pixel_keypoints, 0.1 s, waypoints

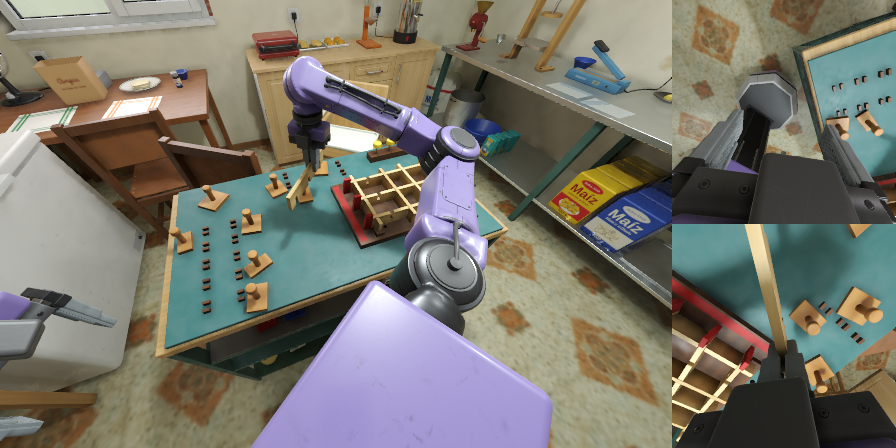R -66 -166 632, -1 62 79, -95 -26 20, 9. L -321 167 263, 0 62 78, 16 -77 61, 94. Base. Head -52 52. Camera 561, 0 -62 -78

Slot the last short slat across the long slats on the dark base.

R524358540524415540517416528 L109682498268636499179808499 E503500
